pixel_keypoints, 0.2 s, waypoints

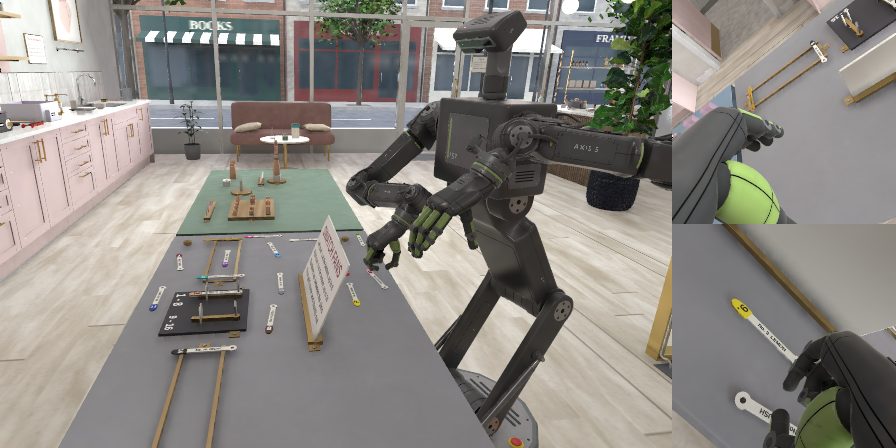R 125 129 1252, -2 95 32, -94 9 -32, 9, tips 17 30 107, 18 64 107, 7 44 74, -10 40 66, -22 39 59. L 197 40 833, -2 95 32, 98 -5 21, 96, tips 15 12 123, 21 -106 124, 4 -106 125, -13 -107 122, -28 -104 102. Base. Camera 561, 2 -95 -32

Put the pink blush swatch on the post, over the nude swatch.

R547524504t500499500i500500500m500500500r500500500l501500499 L613436501635528500577534500 B501500500
